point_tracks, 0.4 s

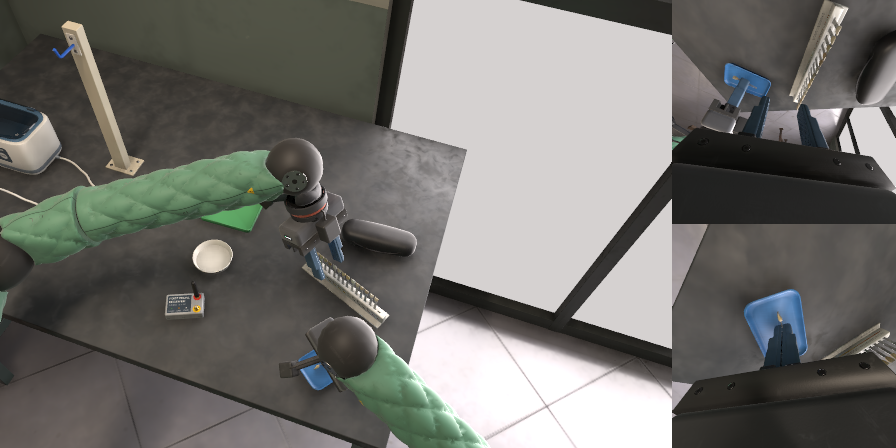R -15 245 1024, -15 32 94, -53 -83 20, 0. L -14 70 1003, 24 76 60, 66 -58 48, 40. Camera 993, 5 -59 -80
0: (336.8, 352.1, 0.912)
1: (329.3, 364.0, 1.022)
2: (323.5, 354.3, 1.026)
10: (308.8, 210.0, 0.930)
11: (338.0, 252.3, 1.017)
12: (315.4, 273.3, 0.989)

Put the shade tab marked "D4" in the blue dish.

0: (336.9, 352.4, 0.912)
1: (330.9, 366.7, 1.021)
2: (322.1, 352.2, 1.027)
10: (308.9, 210.1, 0.930)
11: (338.1, 252.3, 1.017)
12: (315.5, 273.4, 0.989)
